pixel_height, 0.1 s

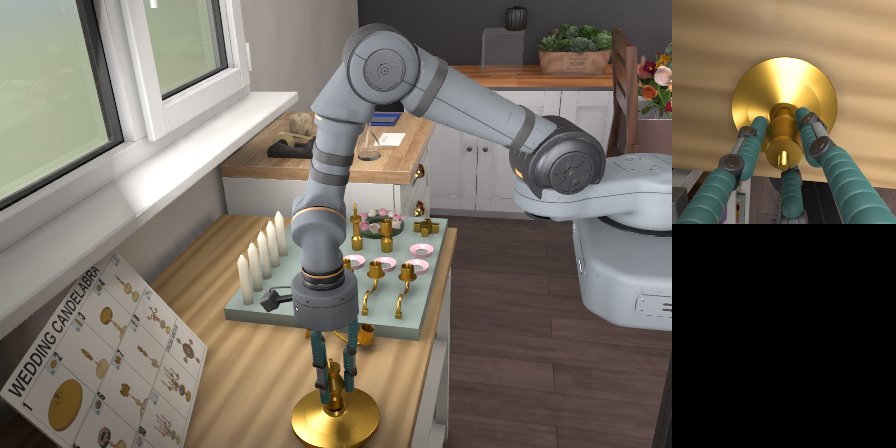R -50 670 794, 0 100 -1, -55 1 84, 38. Camera 746, -3 43 90, 100 7 0

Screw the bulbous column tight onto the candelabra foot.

R332384076500498500495
